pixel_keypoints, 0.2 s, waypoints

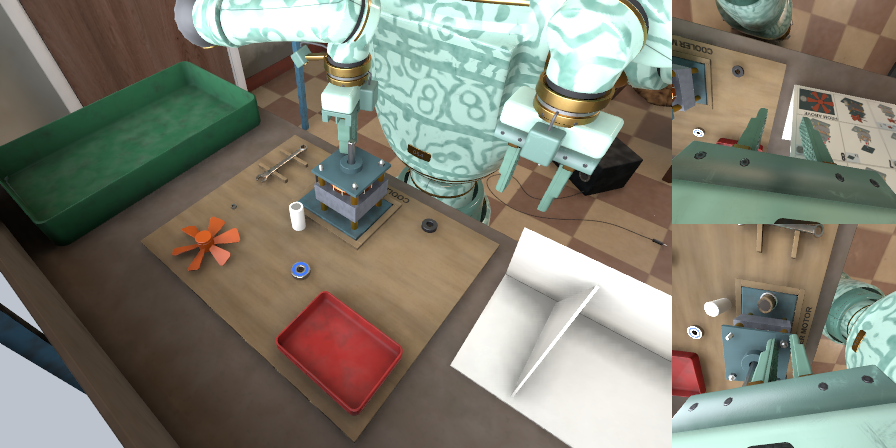R 22 -143 677, 3 65 76, 33 -72 61, 18. L 245 -43 505, 3 65 76, 76 48 -44, 46. Base. Camera 1375, -3 -65 -76

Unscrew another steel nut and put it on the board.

R511279499509382506514369494 L725328500 B500500500
